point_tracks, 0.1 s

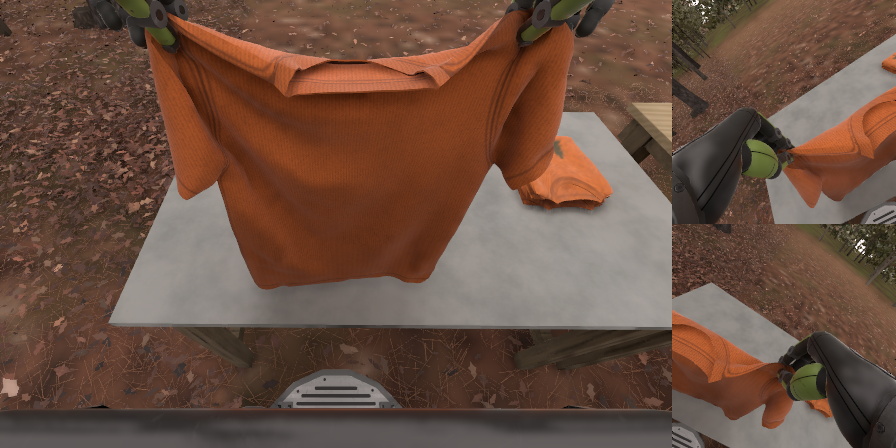R 156 -149 230, -14 53 84, -5 -85 53, 0, tips 18 53 119, 22 62 127, 3 52 124, -13 49 122, -27 51 109. L -133 -154 229, 15 53 84, -7 85 -52, 0, tips 15 -42 123, 22 -51 126, 3 -47 125, -13 -47 122, -27 -49 109. Base. Head 0 55. Camera 573, 0 -57 -82
0: (722.6, -250.5, 0.130)
1: (537.0, 42.6, 0.225)
2: (526.6, 29.8, 0.235)
3: (0.018, 0.053, 0.119)
4: (0.022, 0.062, 0.127)
5: (0.003, 0.052, 0.124)
6: (-0.013, 0.049, 0.122)
7: (-0.027, 0.051, 0.109)
10: (-4.2, -264.6, 0.129)
11: (162.2, 34.9, 0.224)
12: (171.6, 22.3, 0.235)
13: (0.015, -0.042, 0.123)
14: (0.022, -0.051, 0.126)
15: (0.003, -0.047, 0.125)
16: (-0.013, -0.047, 0.122)
17: (-0.027, -0.049, 0.109)
base: (0.000, 0.000, 0.000)
head: (0.000, 0.958)

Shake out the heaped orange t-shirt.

0: (739.1, -225.7, 0.124)
1: (542.0, 65.2, 0.218)
2: (530.9, 51.2, 0.229)
3: (0.021, 0.079, 0.101)
4: (0.019, 0.031, 0.113)
5: (0.004, 0.043, 0.119)
10: (-19.9, -241.2, 0.122)
11: (156.4, 58.0, 0.217)
12: (166.6, 44.3, 0.228)
13: (0.022, -0.082, 0.098)
14: (0.017, -0.023, 0.110)
15: (0.006, -0.034, 0.117)
16: (-0.013, -0.048, 0.122)
